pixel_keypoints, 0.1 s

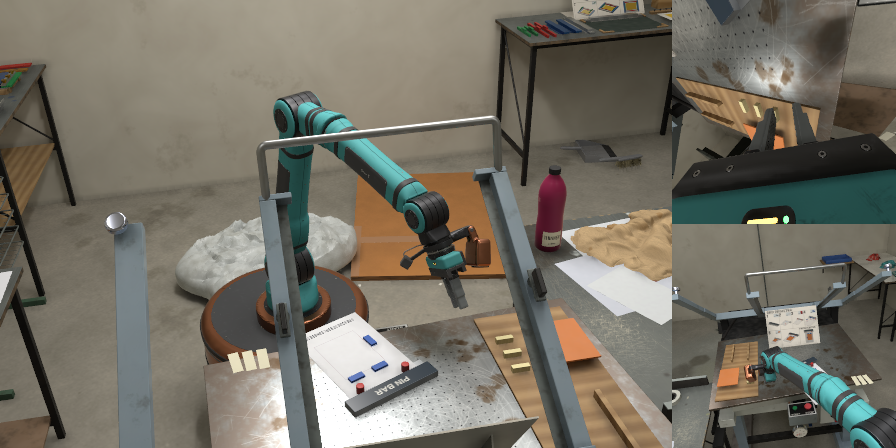R 287 183 1678, 35 93 7, -23 2 97, 24. Base. Camera 1090, -6 -87 -49

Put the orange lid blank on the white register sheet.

R640535523660606504654609504 B500500500
